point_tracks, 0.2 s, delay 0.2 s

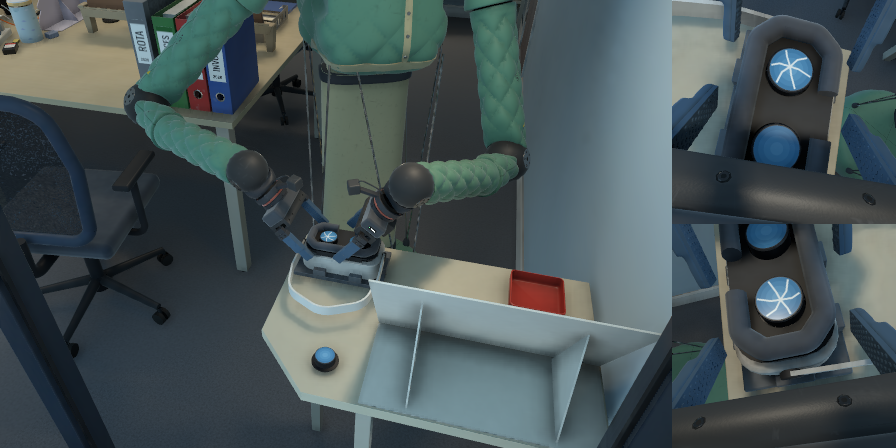R -47 29 1219, 67 68 31, -26 60 -75, 110. L 24 33 1196, -59 52 62, 26 -61 75, 110. Camera 855, 0 -78 -63
0: (276.0, 198.8, 1.182)
1: (322.2, 218.6, 1.268)
2: (305.2, 255.0, 1.170)
10: (381.2, 208.5, 1.121)
11: (352.9, 220.1, 1.245)
12: (338.4, 257.5, 1.147)

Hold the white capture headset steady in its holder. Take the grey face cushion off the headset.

0: (278.8, 205.2, 1.191)
1: (324.3, 224.3, 1.278)
2: (308.1, 260.9, 1.179)
10: (381.0, 210.5, 1.125)
11: (352.7, 221.9, 1.248)
12: (338.3, 259.4, 1.150)
